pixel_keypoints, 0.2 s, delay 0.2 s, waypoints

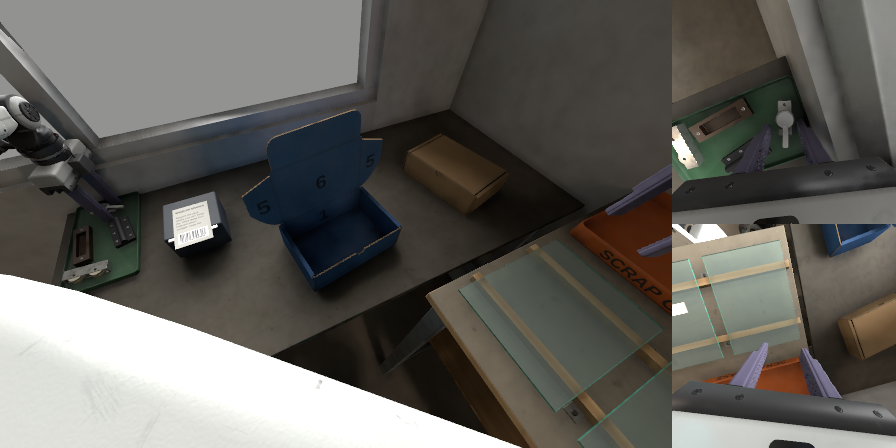R 435 6 363, -8 55 83, -6 -84 55, 59. L -593 -41 660, 0 61 80, -21 -78 59, 48. Base. Head 17 53. Camera 1268, 0 -60 -80

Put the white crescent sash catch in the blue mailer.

R891413497 L237423499276471478274479522 B500500500
